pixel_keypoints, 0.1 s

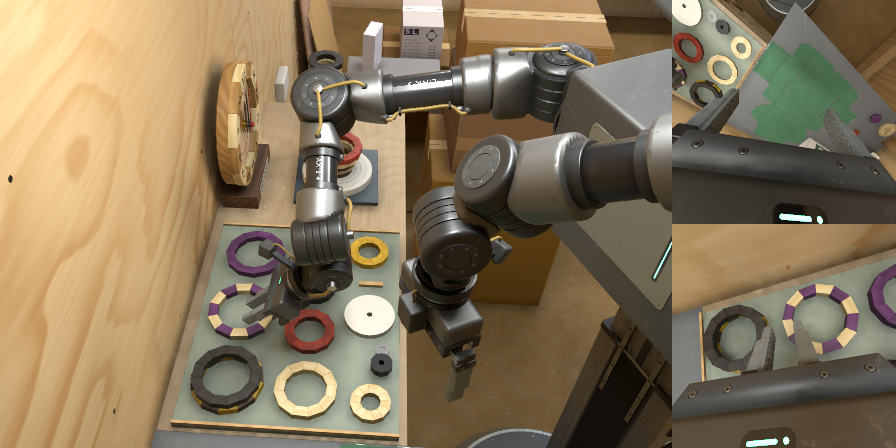R -155 160 1245, -70 44 56, 12 -70 71, 25. L 117 158 831, 0 71 70, 37 65 -66, 110. Base. Camera 1091, 0 -71 -70

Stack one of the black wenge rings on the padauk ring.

R449619485403672485408642485 L604595500 B500500500
